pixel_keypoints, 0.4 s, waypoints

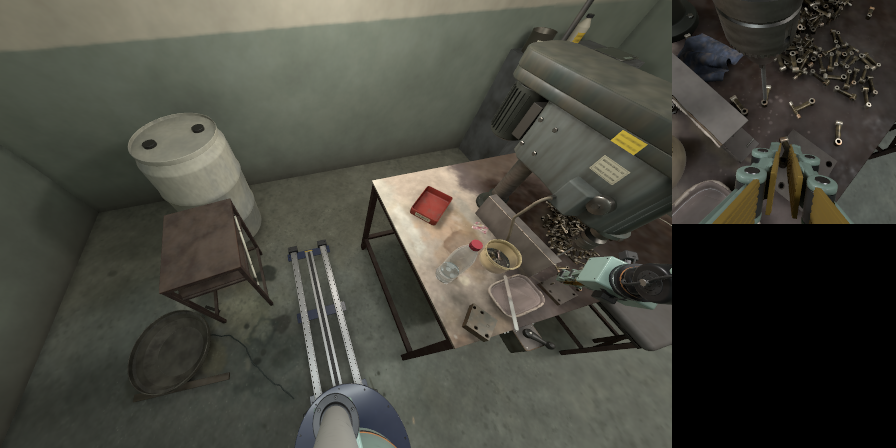R 805 191 780, 29 19 94, 79 50 -35, 10. Base. Camera 840, 0 -56 -83

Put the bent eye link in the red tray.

R756591415723584426730590430 B500499500
